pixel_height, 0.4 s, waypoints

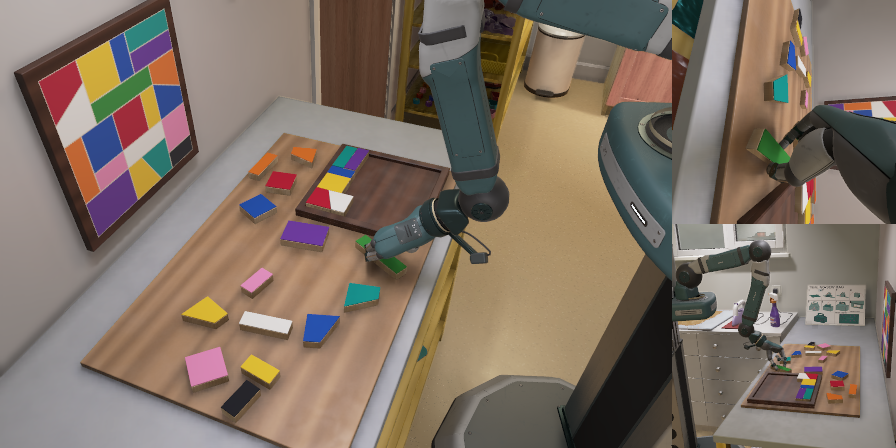R 86 714 722, -21 82 53, -93 0 -36, 15, tips 15 26 124, 15 67 125, 6 44 69. Base. Camera 746, 0 66 75, 100 0 0

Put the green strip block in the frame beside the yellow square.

R381253033496503498485t501505499i501495499m500500495 B500500500
